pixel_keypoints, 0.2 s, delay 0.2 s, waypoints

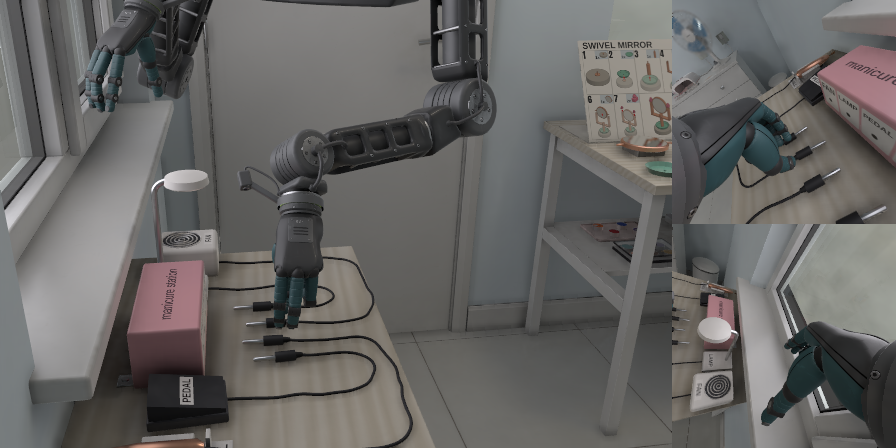R -332 -208 1118, -1 92 39, -47 34 -82, 96, tips 15 -12 123, 21 106 124, 4 106 125, -13 107 122. L -71 125 959, -10 93 36, -11 -37 92, 24, tips 15 -27 124, 24 -66 125, 7 -66 125, -10 -40 66. Camera 539, 1 -92 -39

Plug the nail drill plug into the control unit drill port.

R290196500322300500272320500 L450548515443652511444672518t500495500i500504500m500505500r500500500
